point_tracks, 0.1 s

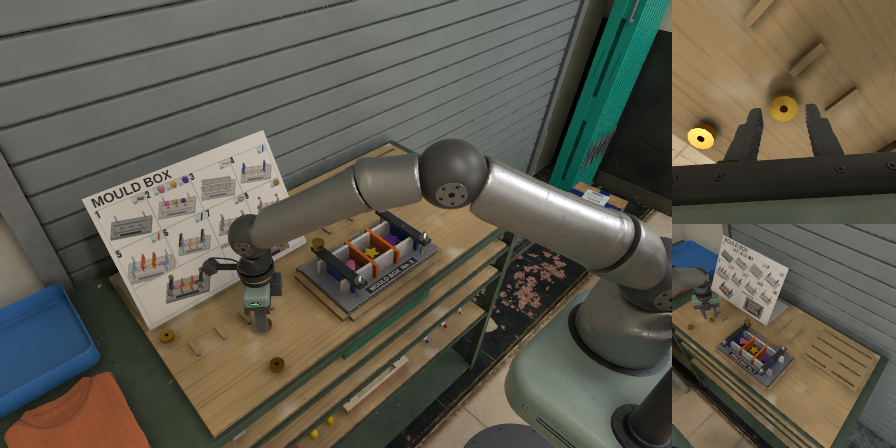R -150 192 947, 1 76 64, -6 -64 76, 41. Camera 807, 0 -77 -64
0: (256.1, 275.3, 0.870)
1: (261.9, 327.3, 0.923)
2: (263.8, 303.7, 0.970)

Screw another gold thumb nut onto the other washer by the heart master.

0: (256.1, 275.1, 0.870)
1: (261.8, 327.2, 0.924)
2: (263.6, 303.8, 0.971)
